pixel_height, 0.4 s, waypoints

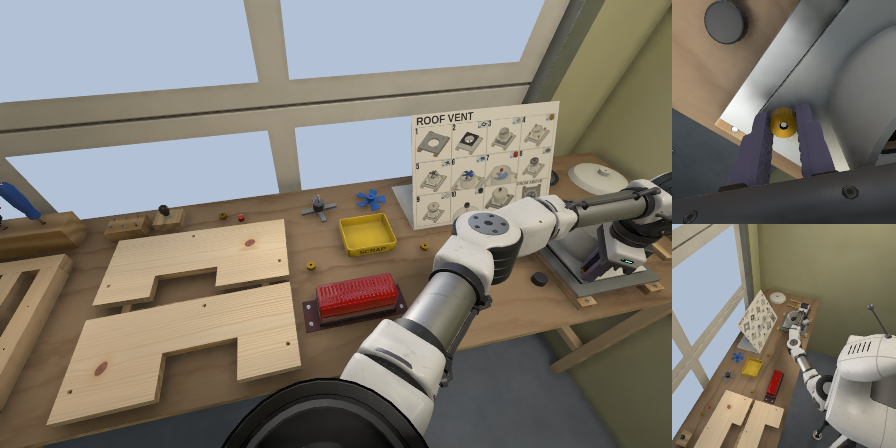R 568 547 367, 0 100 0, 47 0 88, 20. Base. Camera 604, 0 73 68, 100 0 0

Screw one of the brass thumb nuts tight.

R588270057500507500515 B500500500
